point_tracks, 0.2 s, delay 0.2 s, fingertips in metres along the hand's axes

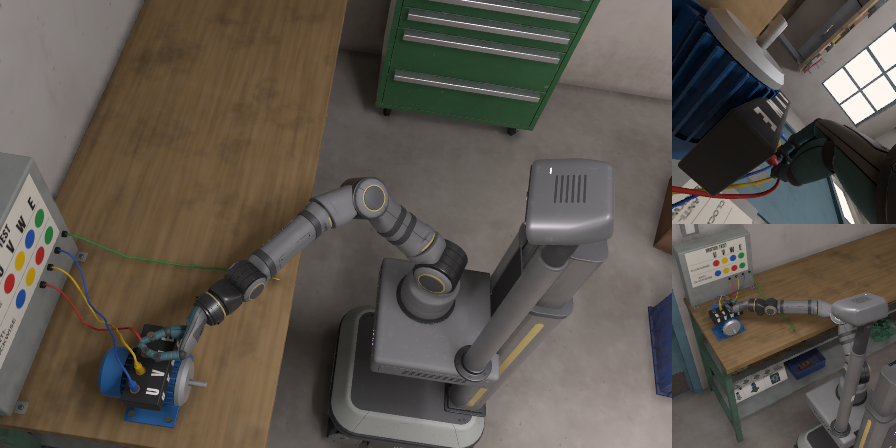R -342 218 1147, -98 8 -18, 16 83 -53, 0, tips 10 32 105, 18 46 106, 5 41 105. Base. Camera 1285, 9 -54 -84
0: (211.8, 337.5, 1.169)
1: (143.6, 339.7, 1.152)
2: (143.7, 350.1, 1.142)
3 thumb: (0.010, 0.032, 0.105)
4 index: (0.018, 0.046, 0.106)
5 middle: (0.005, 0.041, 0.105)
base: (0.000, 0.000, 0.000)

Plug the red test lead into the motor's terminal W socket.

0: (210.1, 334.0, 1.154)
1: (142.3, 332.7, 1.153)
2: (142.4, 355.2, 1.130)
3 thumb: (0.013, 0.021, 0.104)
4 index: (0.020, 0.059, 0.105)
5 middle: (0.005, 0.059, 0.105)
